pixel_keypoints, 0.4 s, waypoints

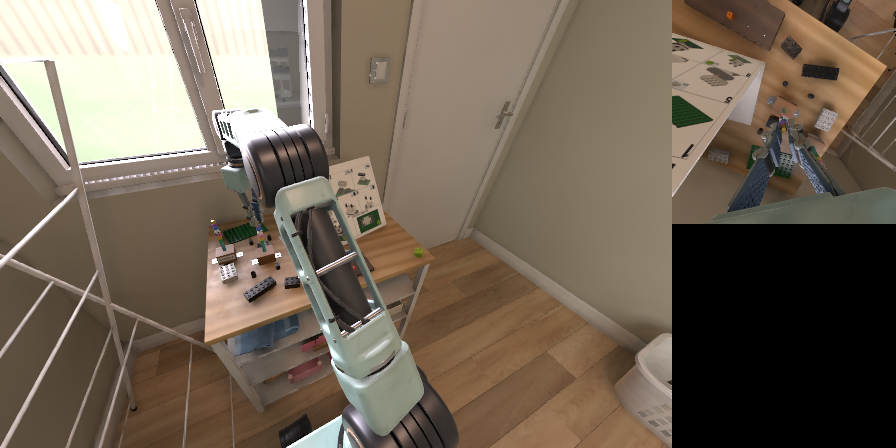R -253 -16 709, 0 80 60, -39 56 -73, 12. Base. Camera 596, 0 -80 -60

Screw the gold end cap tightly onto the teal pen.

R411440501425485510414498491 B500500500
